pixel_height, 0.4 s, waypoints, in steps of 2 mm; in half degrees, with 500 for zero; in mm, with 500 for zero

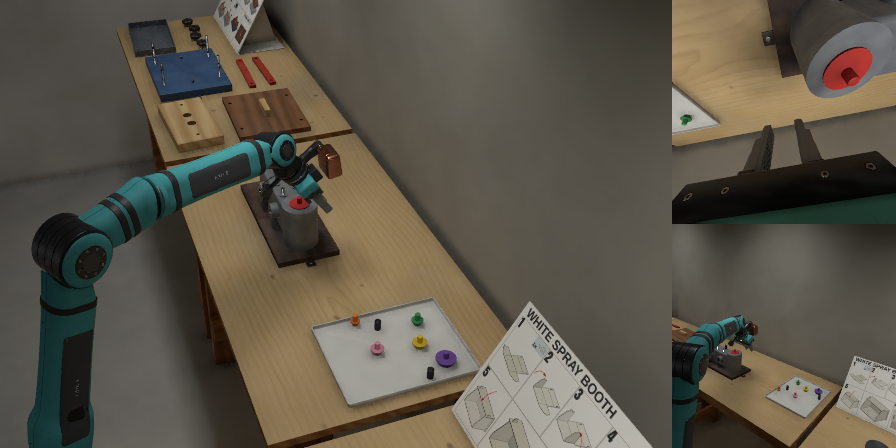R -32 1163 1708, 51 83 22, -38 -1 92, 30. Camera 2167, 0 58 81, 100 0 0

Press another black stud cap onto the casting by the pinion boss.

R356247486500510499500
